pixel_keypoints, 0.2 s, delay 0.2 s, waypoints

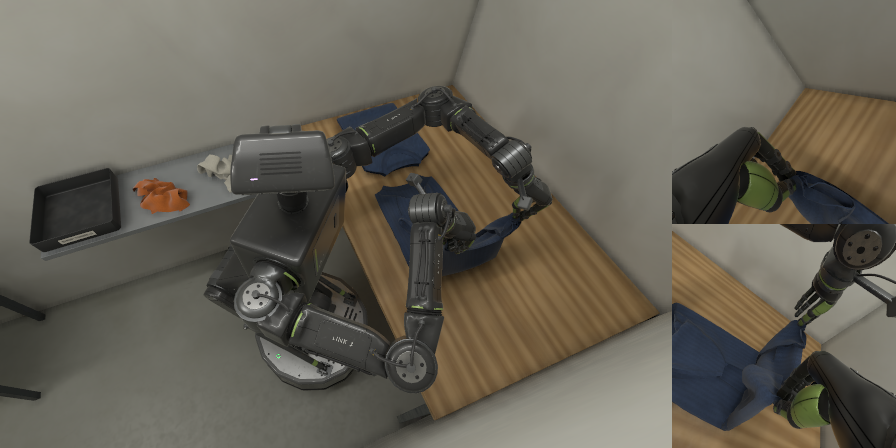R 282 39 883, 1 54 84, 96 -25 15, 0, tips 13 40 125, 16 56 125, 3 53 126, -13 48 122, -28 49 109. L 494 -24 924, 0 53 85, -100 -4 3, 0, tips 15 -35 124, 21 -49 125, 7 -47 126, -13 -47 122, -28 -49 109. Base. Camera 1042, -1 -53 -84

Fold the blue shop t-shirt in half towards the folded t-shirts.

R617451488601495490608492490t507537481i503480491m501489495r500499500l500499500 L701413488676458490684459490t504466484i497519491m498511494r500499500l500500500 B500500500
